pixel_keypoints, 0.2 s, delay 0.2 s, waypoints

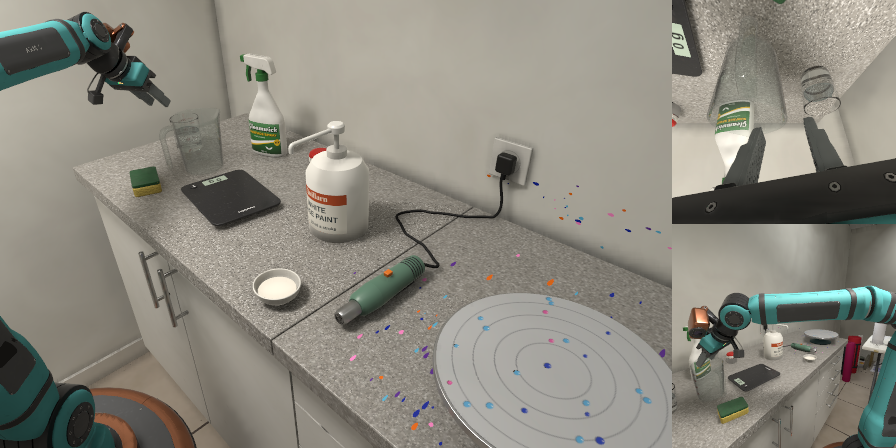R -439 -302 1187, 36 35 87, -89 -17 43, 44. Camera 575, -2 -84 -54

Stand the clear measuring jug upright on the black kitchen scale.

R289274511334319511315317510
